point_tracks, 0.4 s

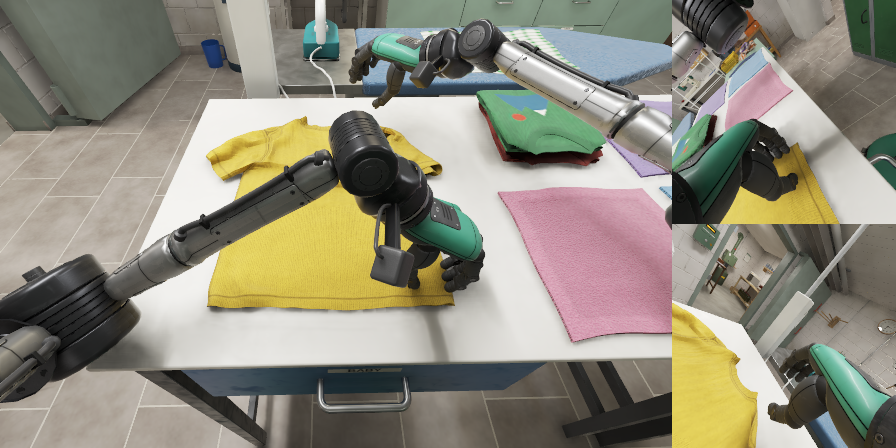R 59 -255 605, -36 30 88, -63 -78 2, 47, tips 15 16 125, 21 78 126, 4 78 126, -13 78 122, -28 80 110. L 126 75 418, 0 65 76, -100 0 0, 31, tips 15 -24 124, 21 -70 125, 4 -70 125, -13 -70 121, -28 -72 109. Base. Head 0 42. Camera 1283, 0 -65 -76
0: (400.2, 35.7, 0.499)
1: (377.3, 101.6, 0.604)
2: (355.0, 74.2, 0.605)
3: (0.015, 0.016, 0.125)
4: (0.021, 0.078, 0.126)
5: (0.004, 0.078, 0.126)
6: (-0.013, 0.078, 0.122)
7: (-0.028, 0.080, 0.110)
10: (459.1, 220.3, 0.326)
11: (412.4, 280.5, 0.418)
12: (451.4, 280.3, 0.418)
13: (0.015, -0.024, 0.124)
14: (0.021, -0.070, 0.125)
15: (0.004, -0.070, 0.125)
16: (-0.013, -0.070, 0.121)
17: (-0.028, -0.072, 0.109)
base: (0.000, 0.000, 0.000)
head: (-0.002, 0.734)

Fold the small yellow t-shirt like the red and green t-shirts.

0: (428.2, 39.6, 0.479)
1: (401.9, 109.8, 0.581)
2: (376.2, 85.1, 0.583)
3: (0.015, 0.017, 0.125)
4: (0.021, 0.077, 0.126)
5: (0.004, 0.077, 0.126)
6: (-0.013, 0.077, 0.122)
10: (458.1, 221.6, 0.328)
11: (411.2, 281.3, 0.420)
12: (451.1, 281.2, 0.420)
13: (0.016, -0.023, 0.124)
14: (0.020, -0.070, 0.125)
15: (0.003, -0.071, 0.126)
